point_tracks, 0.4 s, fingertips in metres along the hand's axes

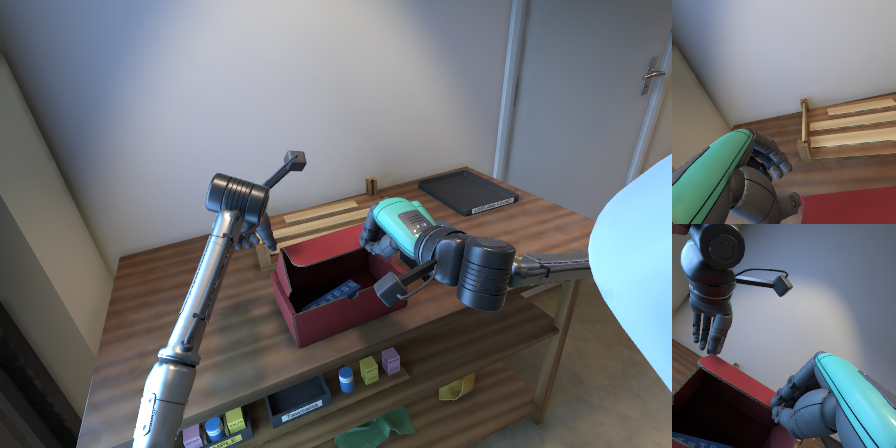R 53 28 589, -29 34 89, -34 -91 23, 0, tips 15 40 124, 22 50 126, 4 49 125, -12 53 121, -27 49 109. L -131 29 678, 26 61 75, 66 45 -60, 25, tips 15 -27 124, 21 -66 126, 4 -66 125, -13 -66 121, -27 -69 109. Base. Camera 507, -10 -87 -48
0: (402.9, 212.8, 0.482)
1: (370.8, 246.1, 0.586)
2: (366.2, 234.6, 0.591)
3 thumb: (0.015, 0.040, 0.124)
4 index: (0.022, 0.050, 0.126)
5 middle: (0.004, 0.049, 0.125)
6 ring: (-0.012, 0.053, 0.121)
7 little: (-0.027, 0.049, 0.109)
10: (233.5, 195.6, 0.588)
11: (270.7, 244.9, 0.665)
12: (257.5, 233.2, 0.692)
13 thumb: (0.015, -0.027, 0.124)
14 index: (0.021, -0.066, 0.126)
15 middle: (0.004, -0.066, 0.125)
16 ring: (-0.013, -0.066, 0.121)
17 little: (-0.027, -0.069, 0.109)
base: (0.000, 0.000, 0.000)

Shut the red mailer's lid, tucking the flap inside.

0: (403.2, 212.7, 0.482)
1: (370.9, 246.0, 0.587)
2: (366.3, 234.5, 0.591)
3 thumb: (0.016, 0.044, 0.123)
4 index: (0.021, 0.047, 0.125)
5 middle: (0.004, 0.049, 0.124)
6 ring: (-0.012, 0.054, 0.121)
7 little: (-0.027, 0.048, 0.109)
10: (291.5, 177.7, 0.673)
11: (313.2, 233.6, 0.727)
12: (303.5, 223.5, 0.761)
16 ring: (-0.012, -0.065, 0.121)
